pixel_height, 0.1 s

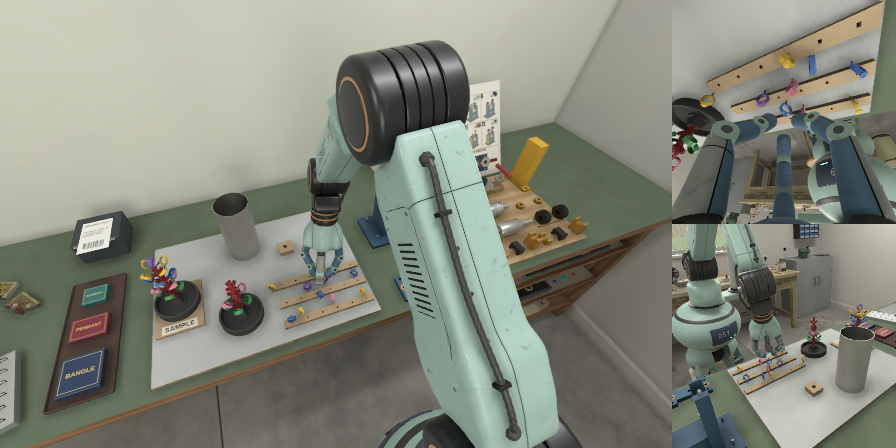R -37 645 440, -8 95 -30, 85 -10 -52, 21, tips 0 -18 147, 16 9 147, -16 9 147. Base. Camera 736, 0 73 69, 100 0 0

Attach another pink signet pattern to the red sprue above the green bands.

R321272078499516499501i500500500m500500500 B500500500
